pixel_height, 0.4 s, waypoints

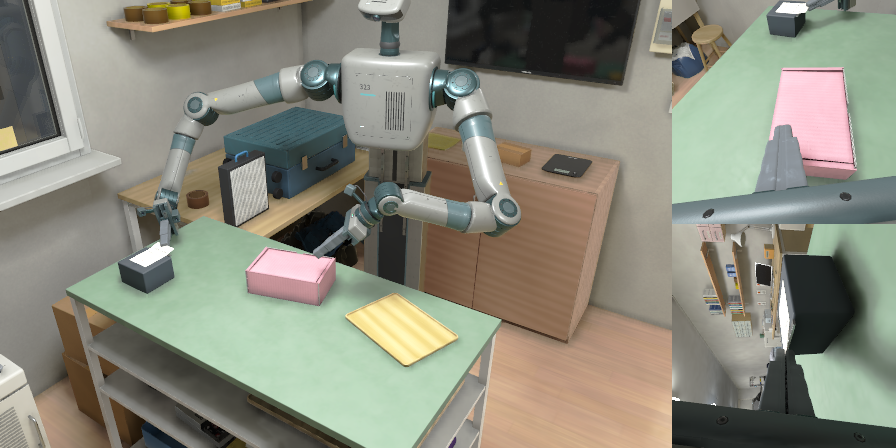R -556 916 1601, 20 15 -97, 12 98 18, 0. L -62 845 1415, -74 67 7, 10 0 99, 0. Base. Camera 1000, -1 47 88, 100 2 0

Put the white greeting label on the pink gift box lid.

R164238100500500500499 L318252155500500500501 B500500500
